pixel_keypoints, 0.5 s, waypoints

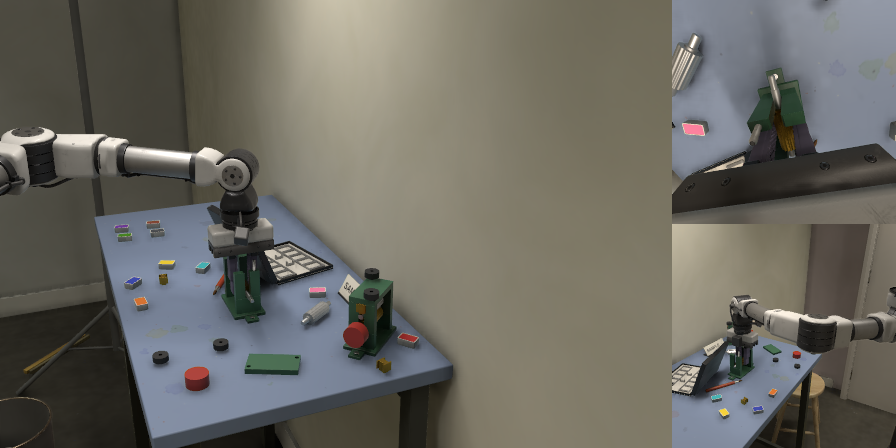R -173 115 1277, 0 94 35, -92 13 -36, 22. Base. Camera 603, 0 -94 -35

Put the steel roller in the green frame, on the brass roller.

R404501500421587501393594498 B500500500
